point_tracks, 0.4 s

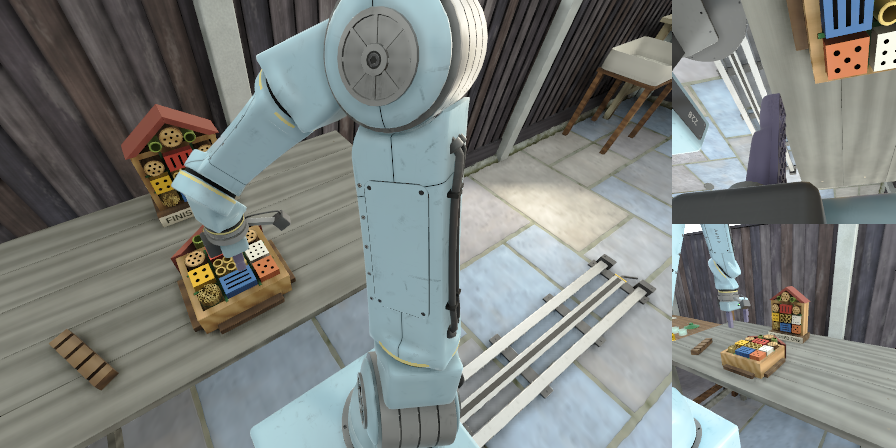R -181 72 603, -1 67 74, -53 -63 57, 72. Base. Camera 716, 0 -67 -74
0: (222.6, 217.5, 0.514)
1: (247.8, 279.2, 0.576)
2: (230.0, 245.0, 0.629)
base: (0.000, 0.000, 0.000)

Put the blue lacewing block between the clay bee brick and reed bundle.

done
